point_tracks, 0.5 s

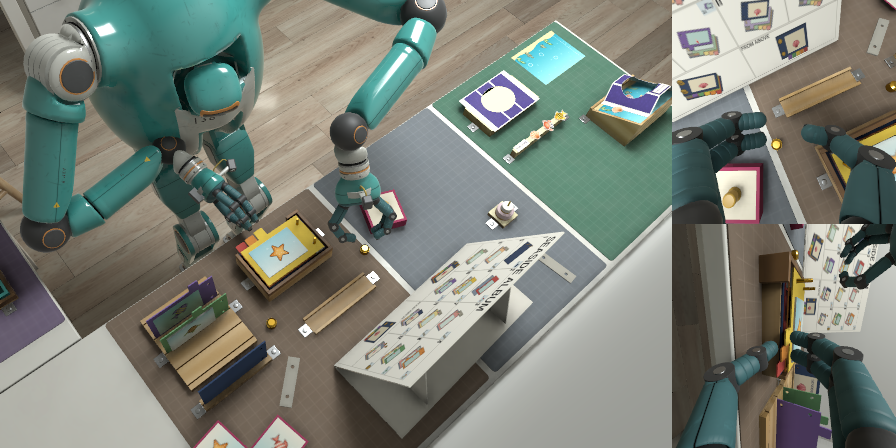R -194 -4 1330, 72 69 3, 33 -31 -89, 13, tips 0 -15 146, 12 15 147, -12 14 147. L 59 31 1253, 15 87 47, -97 22 -10, 34, tips 0 26 130, 12 -25 131, -12 -25 131. Base. Camera 2016, 6 -49 -87
0: (206.4, 183.3, 1.327)
1: (244.8, 223.7, 1.344)
2: (247.7, 219.0, 1.315)
3: (0.000, -0.015, 0.146)
4: (0.012, 0.015, 0.147)
5: (-0.012, 0.014, 0.147)
10: (356.0, 185.5, 1.196)
11: (351.1, 240.8, 1.250)
12: (376.4, 235.0, 1.255)
13: (0.000, 0.026, 0.130)
14: (0.012, -0.025, 0.131)
15: (-0.012, -0.025, 0.131)
base: (0.000, 0.000, 0.000)

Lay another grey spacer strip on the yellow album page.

0: (198.5, 187.8, 1.286)
1: (240.8, 226.0, 1.281)
2: (240.9, 219.2, 1.252)
4: (0.012, 0.014, 0.146)
5: (-0.012, 0.015, 0.147)
10: (355.6, 185.7, 1.198)
11: (351.1, 241.1, 1.251)
12: (376.3, 235.2, 1.256)
